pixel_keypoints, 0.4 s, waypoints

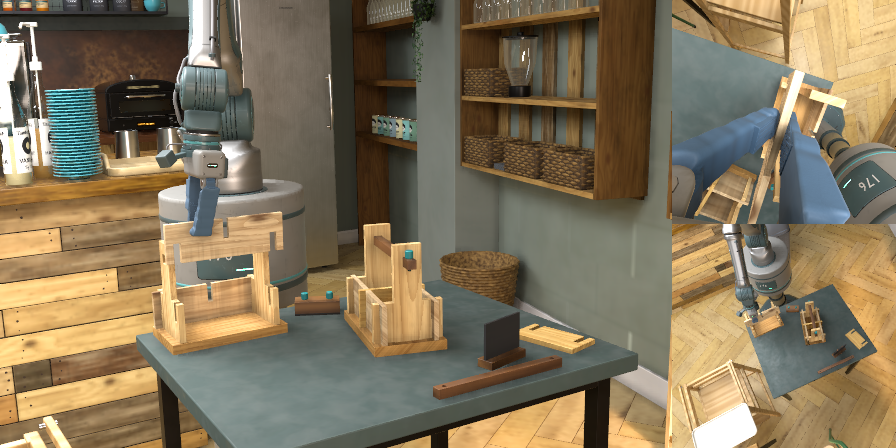R -242 16 1377, -7 99 14, -48 -16 86, 8. Base. Camera 481, -3 -98 -19

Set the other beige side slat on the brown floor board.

R366463512365565514361560509 B500500500
